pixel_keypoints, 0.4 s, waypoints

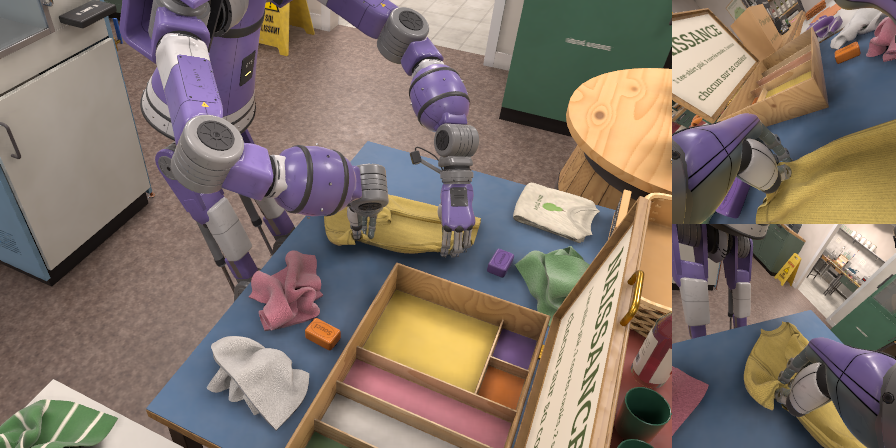R 46 23 1258, 0 78 62, 5 -62 78, 0, tips 18 47 121, 23 59 126, 4 52 124, -12 49 122. L 231 50 1254, 0 79 62, -2 -62 79, 0, tips 15 -47 121, 22 -58 126, 3 -56 125, -12 -50 122. Base. Camera 1699, 0 -75 -66

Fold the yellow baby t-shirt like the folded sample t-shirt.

R527422506524498503525490503t503533479i496472486m501490495r500500500 L618451508610520502611528501t505469480i497526487m501513493r500500500
